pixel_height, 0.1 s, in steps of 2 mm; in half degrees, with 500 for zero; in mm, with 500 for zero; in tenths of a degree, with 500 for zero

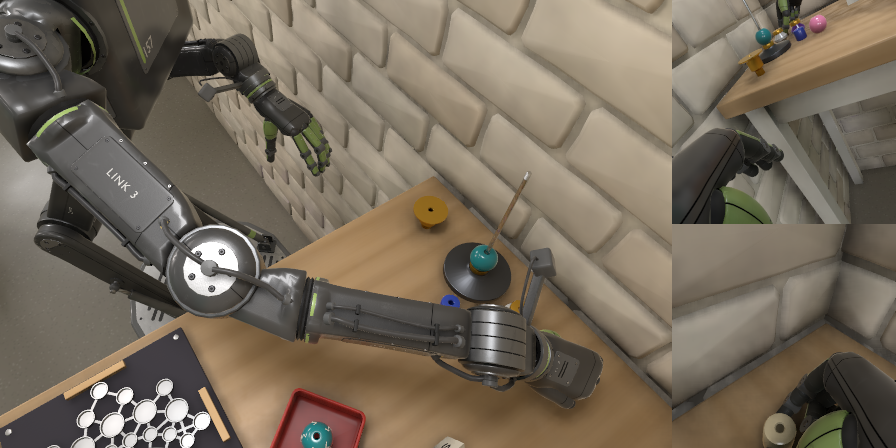R 309 636 224, 22 87 44, 88 1 -47, 12, tips 15 27 124, 15 65 125, 6 44 71, -10 40 63, -21 39 57. L -79 690 618, 13 95 -30, -82 27 50, 96, tips 15 12 123, 21 -106 124, 4 -106 125, -13 -107 122, -28 -104 102. Base. Camera 1553, 1 83 56, 100 -1 0

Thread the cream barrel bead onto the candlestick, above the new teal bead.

R554349459500500500488t501511498i501490497m500500497r500500497l501500497 L292162431500500500500 B500500500
